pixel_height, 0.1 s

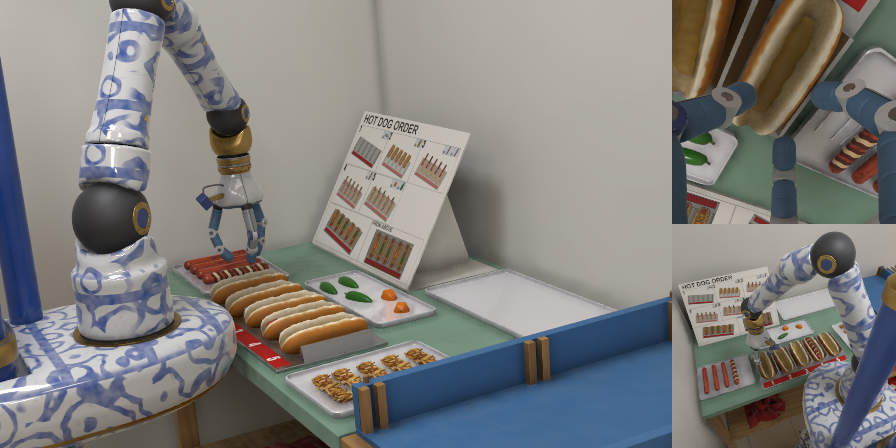R -212 521 1913, 1 100 -2, -43 2 90, 43, tips 0 -29 147, 25 15 147, -26 15 147. Base. Camera 609, -2 24 97, 100 9 0

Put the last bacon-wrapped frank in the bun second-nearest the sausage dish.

R234245088501501500499i500500500m500500500 B500500500
